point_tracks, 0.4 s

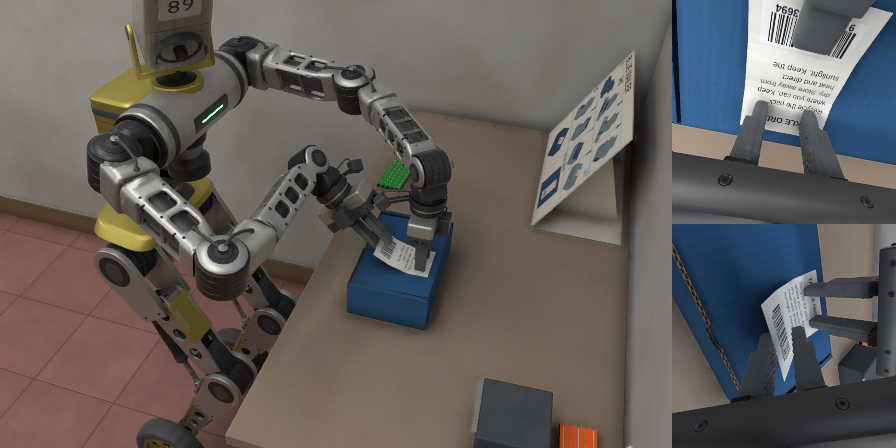R 89 33 1352, 67 69 27, 67 -42 -62, 16. L 168 66 1345, 1 78 62, 32 -59 74, 30. Base. Camera 985, -1 -78 -63
0: (339.3, 196.9, 1.320)
1: (374.2, 243.6, 1.363)
2: (387.3, 236.2, 1.341)
10: (426.0, 208.0, 1.271)
11: (424.4, 249.2, 1.364)
12: (418.6, 265.5, 1.327)
base: (0.000, 0.000, 0.000)

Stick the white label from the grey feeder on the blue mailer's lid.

0: (332.1, 194.9, 1.322)
1: (367.2, 241.6, 1.365)
2: (380.2, 234.1, 1.343)
10: (426.3, 209.9, 1.274)
11: (424.4, 250.8, 1.368)
12: (418.6, 267.1, 1.331)
